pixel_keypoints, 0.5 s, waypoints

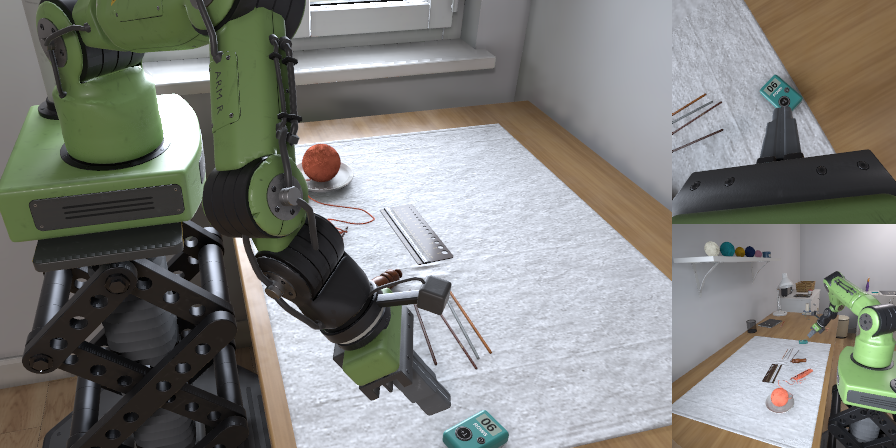R 102 184 647, 61 69 38, -12 56 -82, 0. Camera 584, 0 -83 -56

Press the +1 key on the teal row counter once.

R569681512
